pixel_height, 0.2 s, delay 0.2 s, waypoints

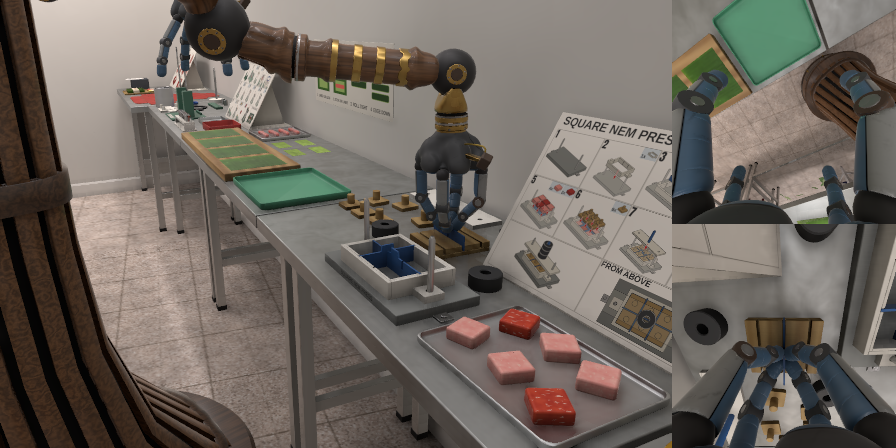R 212 374 1045, 2 100 0, -91 2 41, 6, tips 0 -13 177, 12 1 178, 0 13 177, -12 -1 177. L -319 99 1430, 0 100 0, 63 0 -77, 195, tips 0 110 179, 110 0 179, 0 -110 179, -110 0 179. Base. Camera 424, -1 34 94, 100 2 0

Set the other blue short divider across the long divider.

R446207084500514500494t500506497i489499494m500491495r510500495 L204066325500500500500 B499499500
